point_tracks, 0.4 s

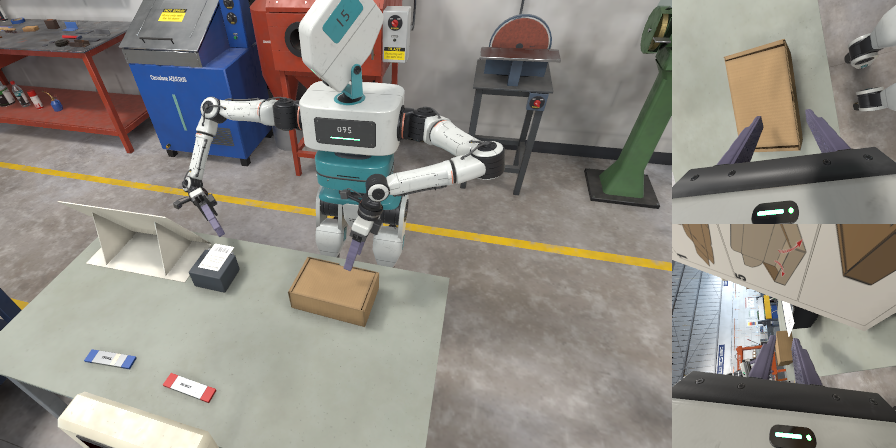R -417 20 1468, 54 66 -53, 14 55 82, 30. L 53 105 1276, -23 79 57, 35 -48 81, 80. Base. Camera 1869, -7 -74 -67
0: (205.0, 207.2, 1.532)
1: (214.9, 224.9, 1.448)
2: (220.1, 232.4, 1.489)
10: (362.6, 226.5, 1.208)
11: (357.1, 248.5, 1.317)
12: (346.8, 266.1, 1.236)
base: (0.000, 0.000, 0.000)

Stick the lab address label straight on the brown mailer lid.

0: (205.2, 208.9, 1.532)
1: (214.9, 226.8, 1.448)
2: (220.2, 234.2, 1.489)
